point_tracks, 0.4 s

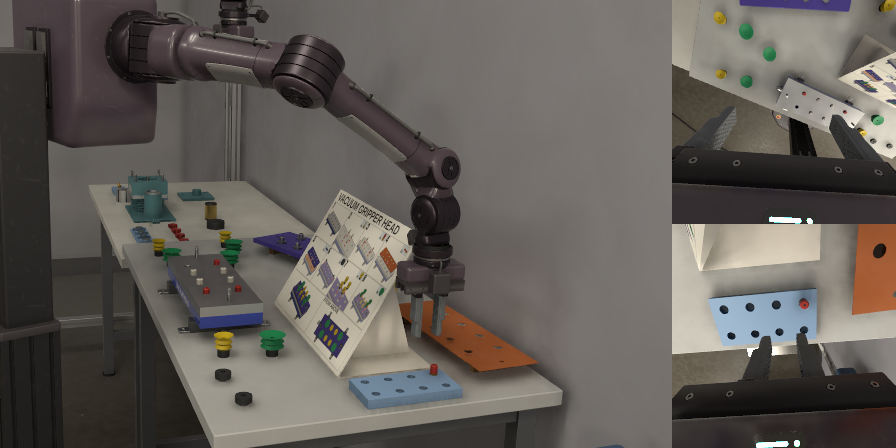R 159 184 1507, -5 97 23, 94 -4 35, 28. L -245 -348 2036, -4 97 23, 64 21 -74, 110. Base. Camera 640, 4 -97 -23
0: (430.5, 261.9, 1.478)
1: (412.9, 328.7, 1.498)
2: (437.8, 326.5, 1.515)
10: (232.4, 24.3, 2.008)
11: (247.0, 78.5, 1.988)
12: (216.8, 74.1, 2.084)
base: (0.000, 0.000, 0.000)

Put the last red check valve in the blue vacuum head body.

0: (441.1, 272.9, 1.517)
1: (424.2, 338.0, 1.537)
2: (448.4, 335.7, 1.554)
10: (232.3, 24.3, 2.009)
11: (246.9, 78.4, 1.989)
12: (216.7, 74.1, 2.085)
